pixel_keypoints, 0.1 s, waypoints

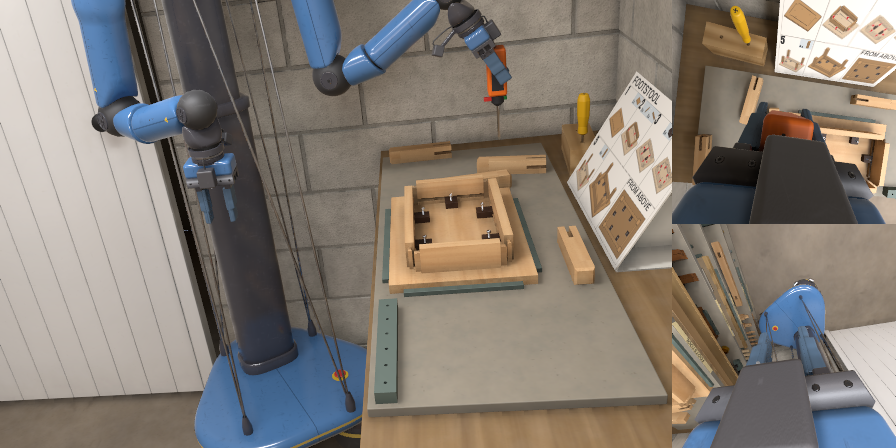R -234 -19 1429, 13 89 44, -99 9 13, 40. L 376 -339 1581, 62 73 30, -12 46 -88, 46. Base. Camera 753, -13 -89 -44

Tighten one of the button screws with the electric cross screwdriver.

R373403500399483500371487500 L607228471639299475637288470 B499500500
